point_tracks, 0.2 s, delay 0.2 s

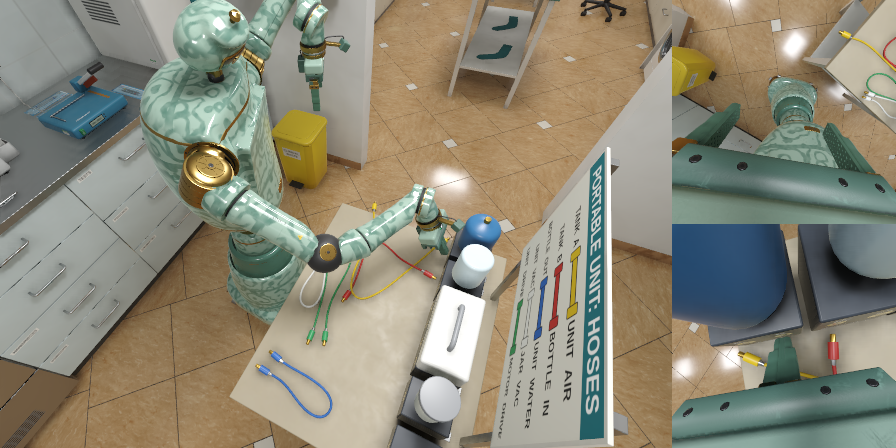R 320 77 964, 48 66 58, -43 75 -51, 0. L -55 -386 971, 4 58 81, -1 81 -58, 110. Base. Camera 898, -4 -58 -81
0: (430.3, 222.3, 0.895)
1: (443.8, 246.5, 0.969)
2: (442.1, 251.8, 0.959)
10: (312.9, 53.2, 0.873)
11: (315.6, 106.8, 0.933)
12: (317.6, 81.4, 1.009)
base: (0.000, 0.000, 0.000)

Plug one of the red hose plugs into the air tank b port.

0: (429.2, 221.9, 0.896)
1: (442.9, 246.1, 0.970)
2: (441.1, 251.4, 0.960)
10: (312.5, 53.0, 0.874)
11: (315.3, 106.7, 0.933)
12: (317.3, 81.3, 1.009)
